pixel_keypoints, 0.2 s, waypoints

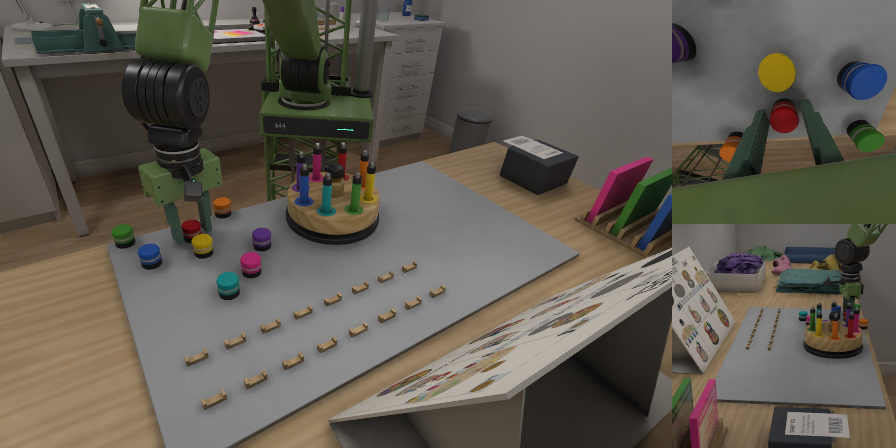R -248 17 696, -6 82 57, -72 36 -59, 42. Base. Camera 442, 6 -82 -57

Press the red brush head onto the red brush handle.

R346424504373507503340527503 B500500500
